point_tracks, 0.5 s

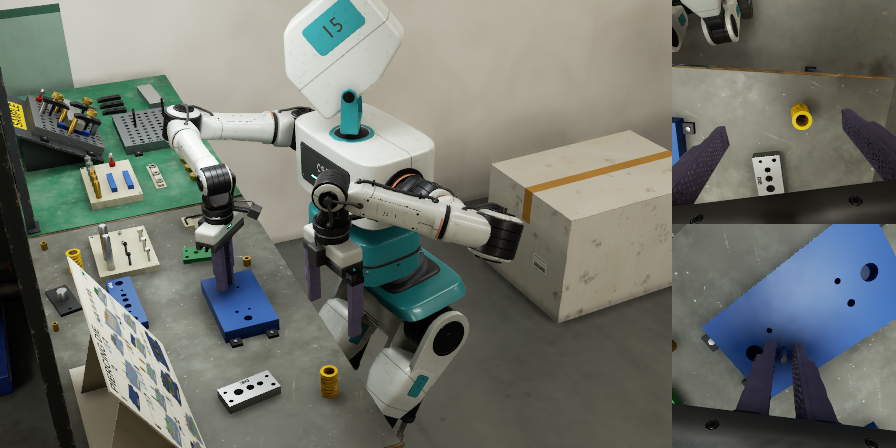R -248 131 1947, 2 86 51, -39 47 -79, 18. L -4 165 1647, 2 86 51, 55 41 -73, 128. Base. Camera 1994, -2 -86 -51
0: (219.7, 235.6, 1.886)
1: (228.5, 276.9, 1.962)
2: (220.1, 286.0, 1.932)
10: (331.8, 256.8, 1.587)
11: (355.2, 329.9, 1.594)
12: (312.4, 291.8, 1.701)
base: (0.000, 0.000, 0.000)

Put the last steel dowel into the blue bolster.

0: (218.5, 227.1, 1.876)
1: (227.4, 269.0, 1.952)
2: (218.9, 277.9, 1.922)
